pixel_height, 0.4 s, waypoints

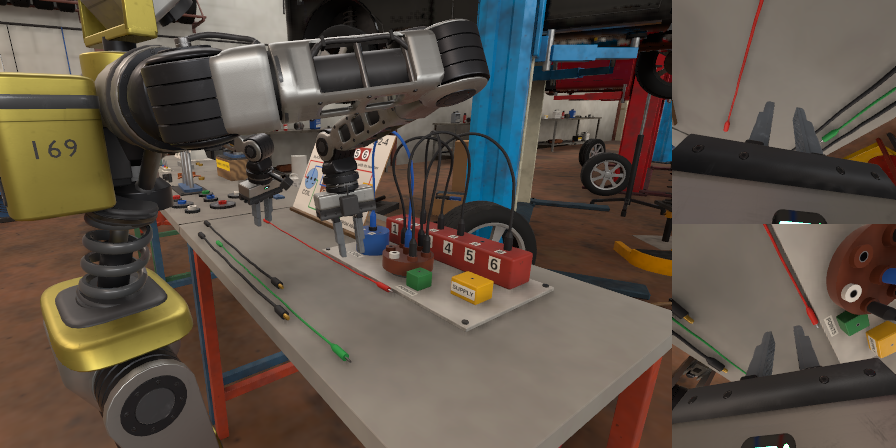R 28 267 727, 14 99 -4, 96 -12 25, 27. L -207 287 1028, -6 96 27, -66 16 -73, 27. Base. Camera 355, 0 28 96, 100 1 0

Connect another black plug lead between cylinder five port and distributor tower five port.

R305252075462482492500 L227211065522513534500 B500500500
